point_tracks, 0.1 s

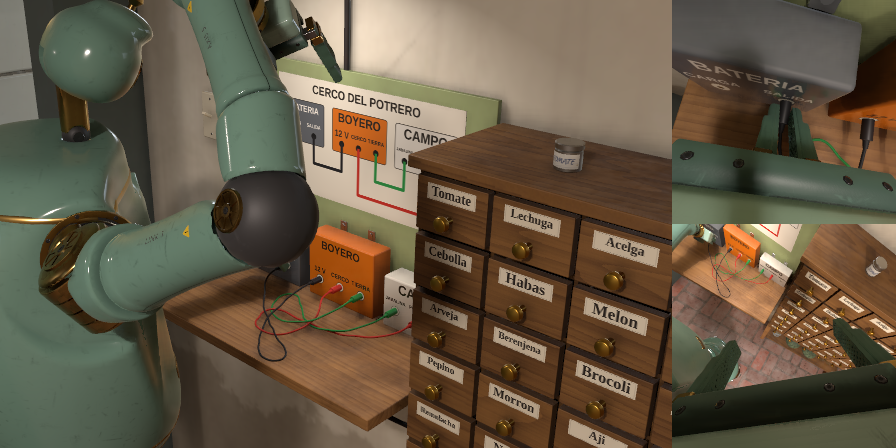R -57 -165 1029, 38 47 80, 91 -34 -23, 110. L -125 90 1896, 39 58 71, 73 27 -63, 13. Base. Camera 849, 1 -93 -37
0: (242.9, 23.9, 0.933)
1: (241.4, 108.1, 1.044)
2: (336.6, 68.0, 1.014)
10: (255.0, 232.5, 1.811)
11: (284.5, 265.0, 1.886)
12: (274.6, 260.7, 1.906)
base: (0.000, 0.000, 0.000)

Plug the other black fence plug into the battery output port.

0: (243.4, 23.9, 0.934)
1: (241.8, 108.1, 1.045)
2: (336.9, 68.0, 1.015)
10: (257.7, 232.0, 1.816)
11: (285.5, 263.2, 1.896)
12: (279.3, 260.5, 1.909)
